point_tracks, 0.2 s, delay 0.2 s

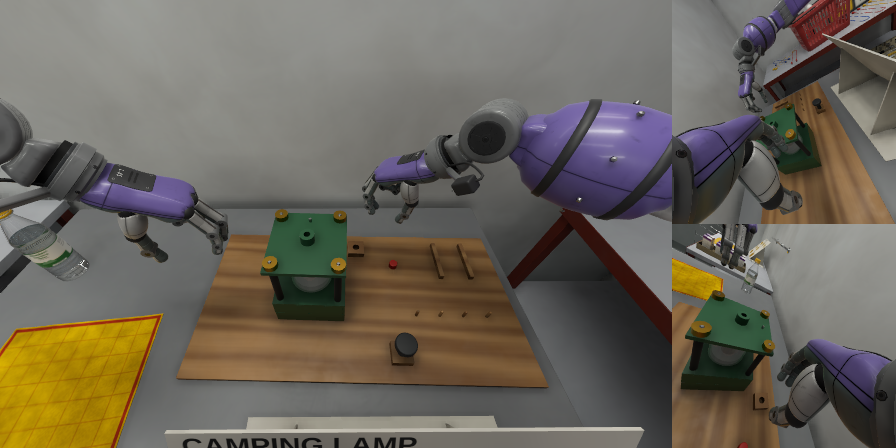R 97 -24 509, -4 66 75, -85 -41 32, 38, tips 15 20 125, 24 73 126, 6 73 126, -10 41 66. L -214 36 382, 1 68 73, -96 21 -19, 61, tips 15 -9 124, 24 -84 125, 7 -85 125, -10 -40 66. Base. Head 0 47. Camera 1288, 0 -68 -73
0: (399.4, 157.7, 0.420)
1: (399.4, 216.5, 0.500)
2: (371.9, 204.6, 0.519)
3: (0.015, 0.020, 0.125)
4: (0.024, 0.073, 0.126)
5: (0.006, 0.073, 0.126)
6: (-0.010, 0.041, 0.066)
10: (143.0, 182.4, 0.294)
11: (157.5, 254.4, 0.375)
12: (216.7, 241.7, 0.390)
13: (0.015, -0.009, 0.124)
14: (0.024, -0.084, 0.125)
15: (0.007, -0.085, 0.125)
16: (-0.010, -0.040, 0.066)
base: (0.000, 0.000, 0.000)
head: (0.002, 0.820)

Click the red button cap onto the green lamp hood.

0: (414.0, 190.7, 0.475)
1: (412.1, 239.4, 0.554)
2: (387.4, 227.0, 0.575)
10: (113.8, 177.1, 0.286)
11: (133.4, 255.3, 0.362)
12: (195.5, 236.4, 0.386)
13: (0.015, -0.010, 0.124)
15: (0.006, -0.085, 0.125)
